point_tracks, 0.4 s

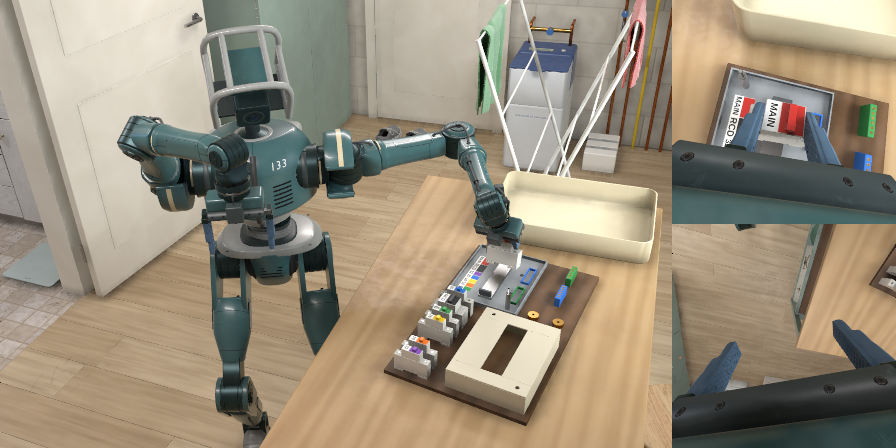R -193 41 1503, 5 84 53, 100 -8 2, 110. L 436 46 1888, 37 42 83, 85 21 -48, 45. Base. Camera 1173, -5 -84 -53
0: (233.3, 192.3, 1.439)
1: (209.0, 245.7, 1.501)
2: (272.5, 240.7, 1.504)
10: (496.1, 221.2, 1.788)
11: (516.8, 243.7, 1.872)
12: (492.6, 238.1, 1.903)
base: (0.000, 0.000, 0.000)

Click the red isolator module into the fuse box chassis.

0: (233.1, 192.2, 1.439)
1: (208.9, 245.6, 1.501)
2: (272.4, 240.6, 1.504)
10: (495.1, 226.8, 1.784)
11: (515.5, 241.8, 1.875)
12: (495.7, 237.0, 1.900)
